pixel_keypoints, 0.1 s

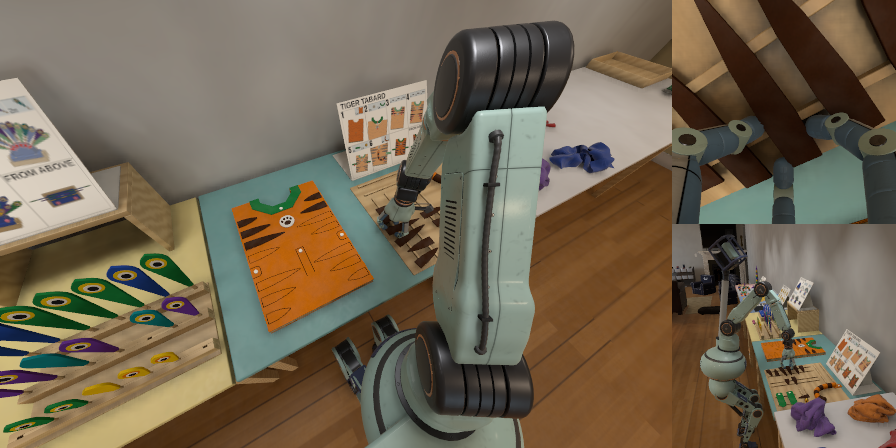R 204 12 806, 0 56 83, -56 68 -47, 38, tips 0 -27 146, 24 15 147, -23 13 146. Base. Head -28 55. Camera 692, 0 -57 -82

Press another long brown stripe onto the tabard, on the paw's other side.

R563472500558497496553510504t500503499i496497499m503500499 B500500500
